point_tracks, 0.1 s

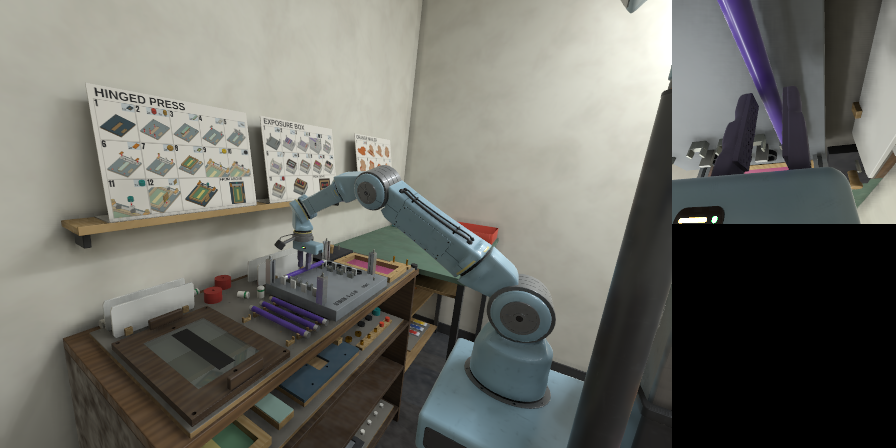R -119 139 1049, -5 97 22, -83 -17 54, 22. Base. Camera 1254, 6 -98 -21
0: (301.7, 229.4, 1.023)
1: (305.5, 264.2, 1.038)
2: (296.2, 261.3, 1.061)
base: (0.000, 0.000, 0.000)

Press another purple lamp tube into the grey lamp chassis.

0: (298.1, 225.5, 0.994)
1: (302.6, 261.1, 1.012)
2: (291.9, 258.7, 1.029)
